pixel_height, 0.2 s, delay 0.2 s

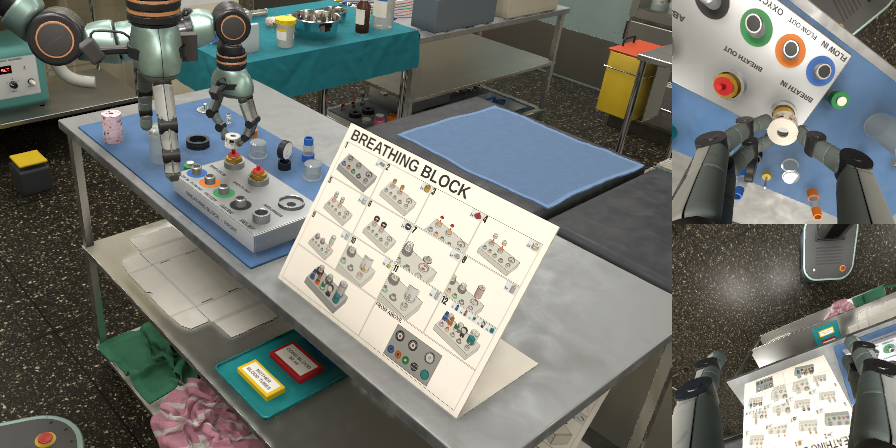R -192 372 809, 0 100 0, -34 0 94, 126, tips 0 -75 146, 12 74 147, -12 74 147. L -180 612 1380, 0 100 1, -92 0 38, 21, tips 0 20 145, 12 -21 146, -12 -17 146. Base. Camera 736, 3 51 86, 100 -6 0

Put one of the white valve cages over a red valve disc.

R162140364 L233135120499500494485t500491497i500509497m500505499 B500500500
